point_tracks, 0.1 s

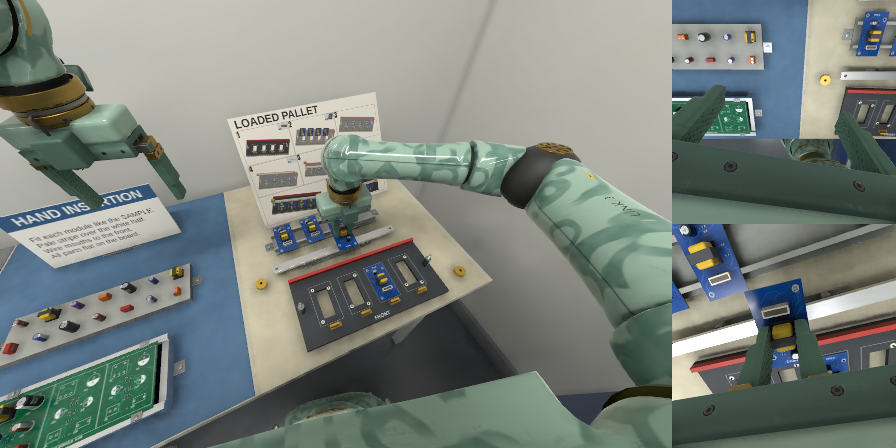R 17 15 558, 0 63 78, 94 -26 21, 23. L -305 -45 342, 0 64 77, 98 -14 11, 110. Base. Head -10 50. Camera 521, 0 -64 -77
0: (343.1, 193.9, 0.464)
1: (333.6, 231.4, 0.553)
2: (349.6, 226.8, 0.562)
10: (61.5, 113.6, 0.250)
11: (180.3, 188.5, 0.349)
12: (87.9, 198.8, 0.335)
base: (0.000, 0.000, 0.000)
head: (-0.176, 0.874)

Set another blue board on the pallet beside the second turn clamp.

0: (348.8, 212.2, 0.432)
1: (342.3, 248.0, 0.522)
2: (350.3, 245.5, 0.527)
10: (61.5, 113.6, 0.250)
11: (180.3, 188.5, 0.349)
12: (87.8, 198.7, 0.335)
